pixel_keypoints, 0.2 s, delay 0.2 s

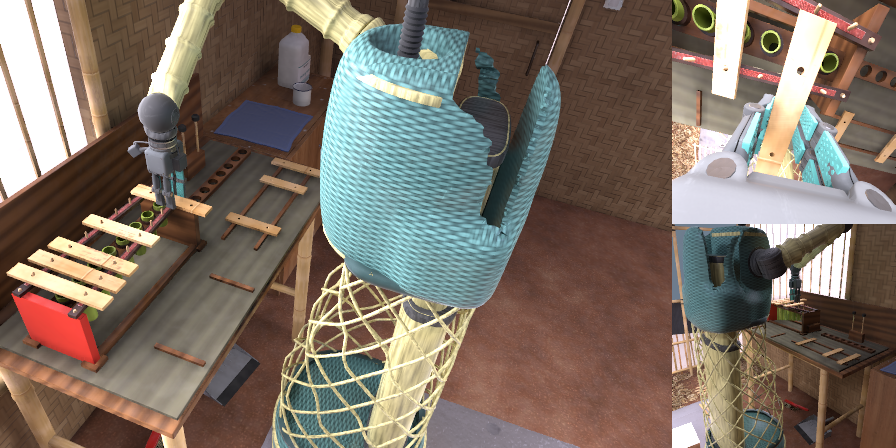R -417 -73 1297, -9 76 65, 33 -59 74, 35. Base. Camera 1084, 10 -76 -64

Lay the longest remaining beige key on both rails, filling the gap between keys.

R280416443283486448295470445 B500500500
